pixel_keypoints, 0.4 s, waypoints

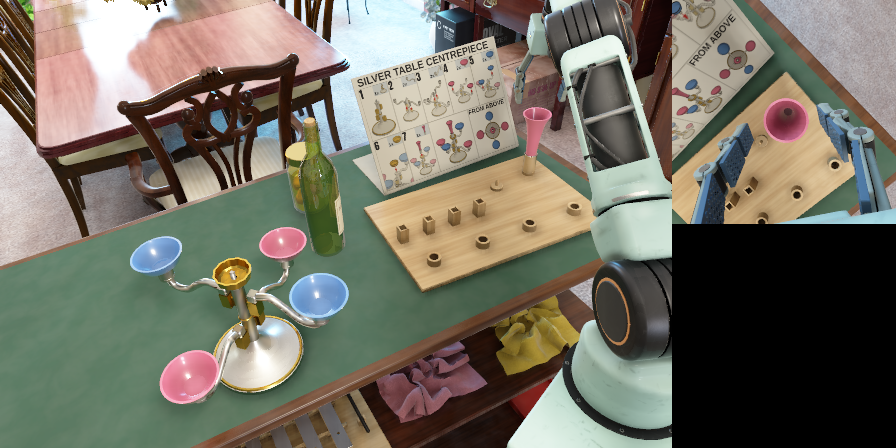R 459 -294 1184, 12 60 79, 99 -2 -14, 80. Base. Camera 819, -10 -76 -65

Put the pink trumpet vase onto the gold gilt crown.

R709269530
